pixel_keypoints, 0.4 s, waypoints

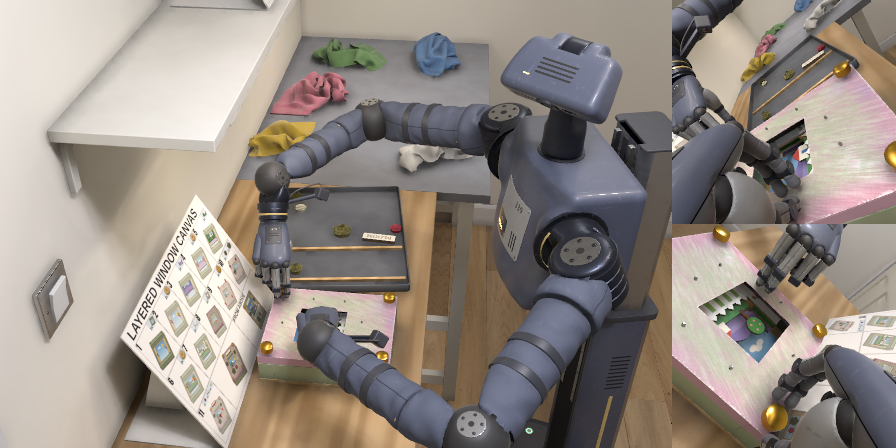R -111 127 1665, 1 81 58, 2 58 -81, 32, tips 15 23 124, 23 70 126, 6 70 125, -10 40 66, -21 39 60. L -16 234 1522, 0 63 78, 3 78 -63, 4, tips 15 -38 123, 23 -57 126, 6 -56 126, -10 -40 67, -22 -39 60. Base. Camera 1165, -2 -81 -59

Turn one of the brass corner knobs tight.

R442522500437581498455600502t499500500i500500500m500499500r500500500l500500500 L490640505492706500492675509t499521504i500500500m500500500r500500500l500500500 B500500500
